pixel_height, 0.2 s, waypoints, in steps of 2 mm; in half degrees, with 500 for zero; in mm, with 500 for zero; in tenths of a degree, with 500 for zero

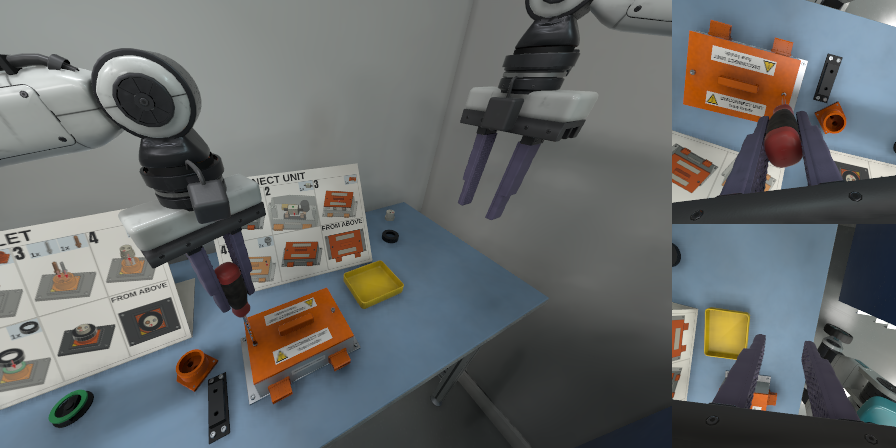R 243 186 330, 1 100 0, 44 -1 -90, 42. L -152 276 219, -1 100 1, -66 1 -75, 29. Base. Camera 1344, 0 57 82, 100 0 0

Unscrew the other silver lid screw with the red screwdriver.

R479203579 L235293532499440500471 B500500500
